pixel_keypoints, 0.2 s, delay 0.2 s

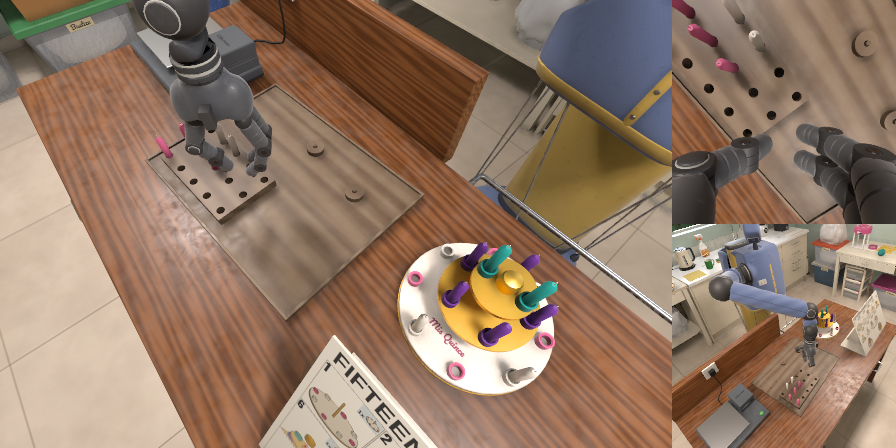R -171 -111 590, 2 50 87, 100 -6 1, 23, tips 0 -24 177, 15 22 179, -15 22 178. Camera 594, 0 -50 -86

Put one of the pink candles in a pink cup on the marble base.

R344300587357379573383379571t500500500i500500500m500500500
